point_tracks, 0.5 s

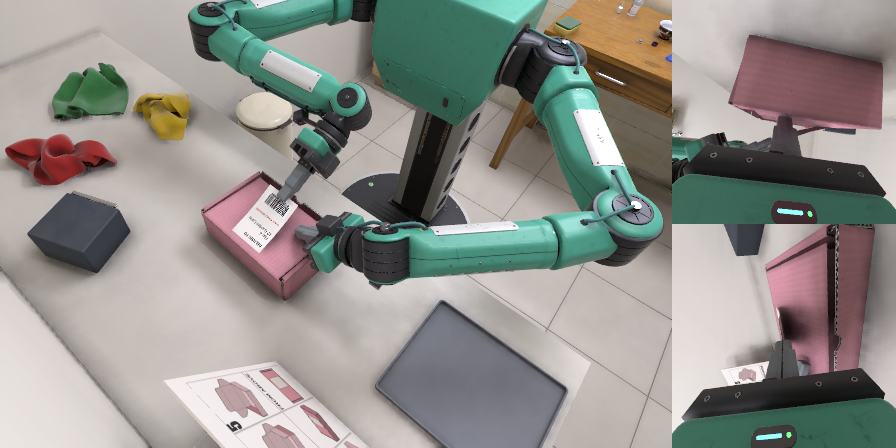R -96 -56 806, -60 80 -1, 29 23 93, 0. L -62 16 803, -67 -15 73, -66 57 -49, 0. Base. Camera 737, 6 -61 -79
0: (322.7, 143.3, 0.807)
1: (282.5, 192.0, 0.796)
2: (286.7, 195.1, 0.815)
10: (345.6, 243.3, 0.715)
11: (298.3, 234.3, 0.798)
12: (305.7, 228.2, 0.808)
base: (0.000, 0.000, 0.000)

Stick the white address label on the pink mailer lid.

0: (326.5, 154.2, 0.843)
1: (286.9, 199.6, 0.825)
2: (290.6, 203.0, 0.844)
10: (345.2, 243.8, 0.716)
11: (298.3, 235.0, 0.799)
12: (305.7, 228.9, 0.809)
